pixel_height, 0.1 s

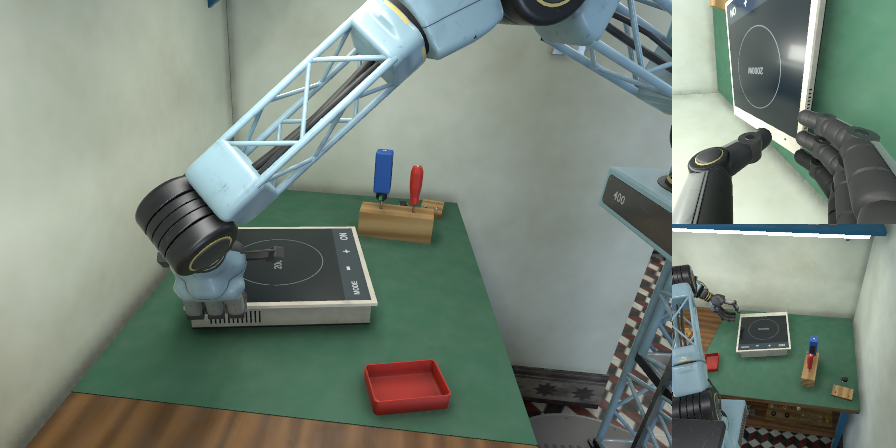R -171 420 653, -7 70 71, 7 71 -70, 32, tips 0 -29 176, 30 26 178, 0 26 178, -30 27 178. Base. Camera 557, 2 43 90, 100 -4 0

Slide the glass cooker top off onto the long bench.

R221284125500500500501t500500500i500500500m500500500r500500500 B500500500
